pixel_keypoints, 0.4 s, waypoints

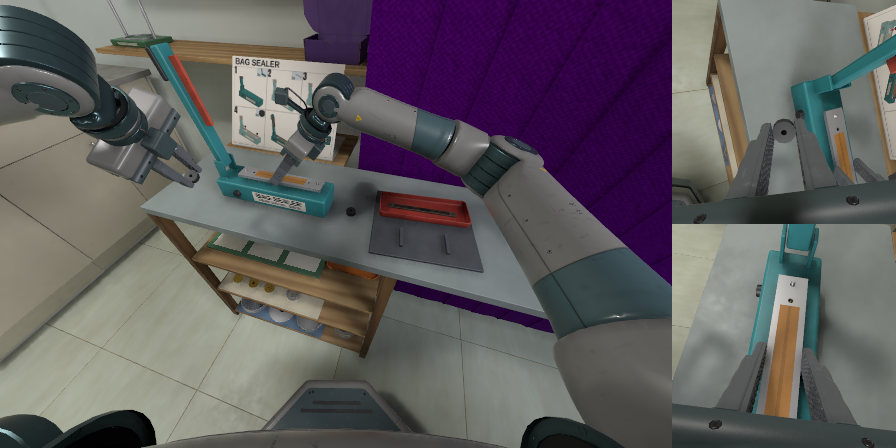R -153 -134 610, -58 41 71, 29 -71 65, 41. L -310 -104 474, -9 19 98, 32 -92 21, 26. Base. Camera 447, 0 -68 -74

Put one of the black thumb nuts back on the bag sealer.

R465388516442433535446427493 L312379500356419494352432506
